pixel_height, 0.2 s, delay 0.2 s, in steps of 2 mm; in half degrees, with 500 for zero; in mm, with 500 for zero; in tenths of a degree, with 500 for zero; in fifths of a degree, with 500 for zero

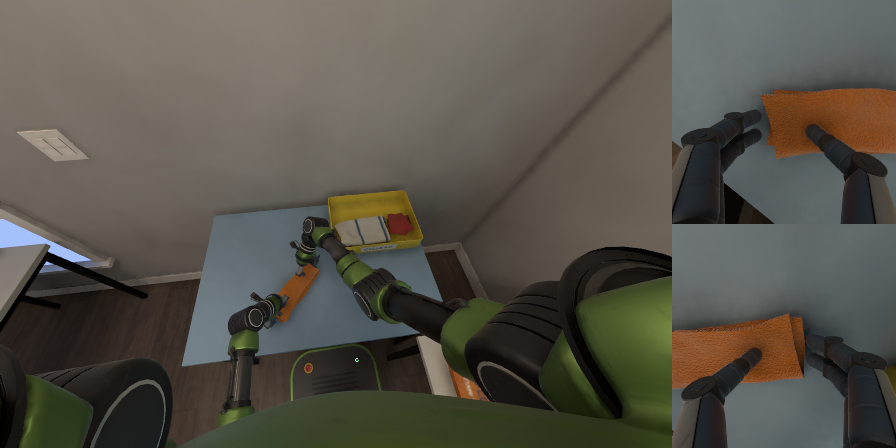R -118 903 379, -3 100 -4, 57 4 82, 48, tips 0 -33 146, 12 32 147, -12 32 147. L -224 902 197, -5 100 7, 57 -3 82, 48, tips 0 33 145, 12 -33 147, -12 -32 146. Base. Head -8 56. Camera 1712, 0 83 56, 100 0 0

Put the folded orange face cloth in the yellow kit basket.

R308268398500500500501t500500500i500500500m500500500 L277312398500500500499t500500500i500500500m500500500 B500500500
